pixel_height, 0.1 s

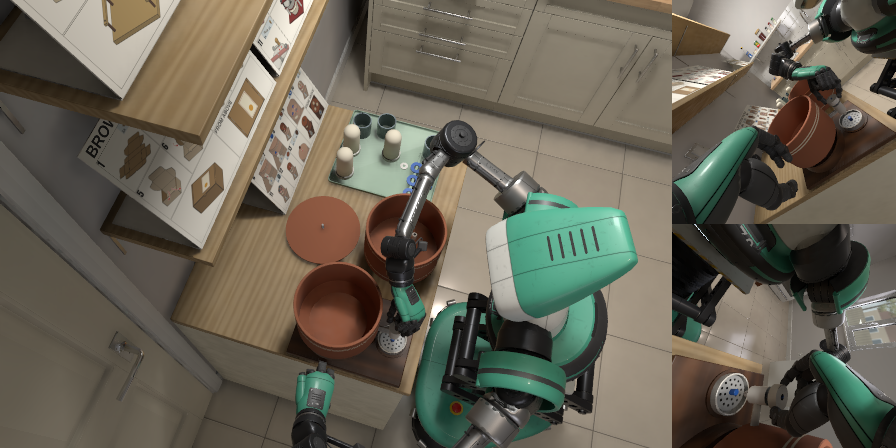R 148 1405 399, -36 87 -34, 68 0 -73, 18, tips 15 24 124, 15 70 125, 6 44 66, -10 42 59, -22 41 53. L -40 1310 238, -11 95 29, -24 26 -94, 24, tips 15 -27 124, 24 -66 126, 7 -66 125, -10 -41 66, -22 -39 60. Base. Camera 1556, 0 90 43, 100 0 0

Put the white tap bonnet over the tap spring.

R397326148500500500485t501506499i501494499m500500500r500500500l500500500 L319385246500500500501t500500500i500500500m500499500r500500499l500500500 B500500500
